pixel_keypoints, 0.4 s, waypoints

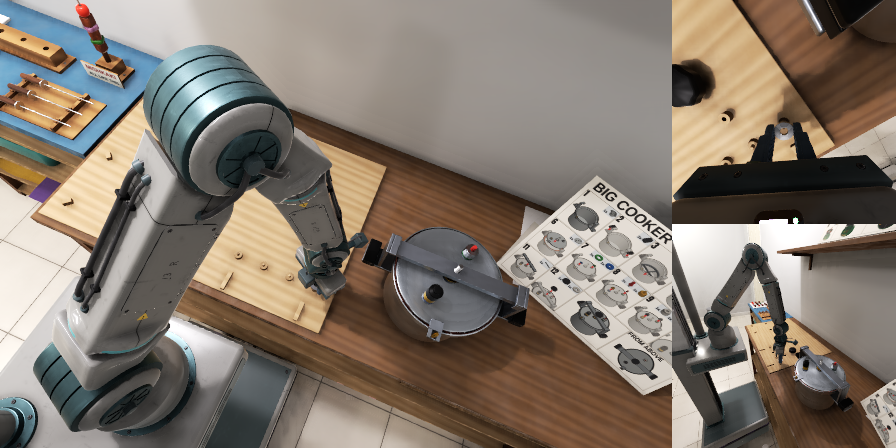R -43 133 830, -12 45 88, 59 75 -30, 26. Base. Camera 1626, 11 -45 -88

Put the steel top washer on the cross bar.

R499518333486546356498569356
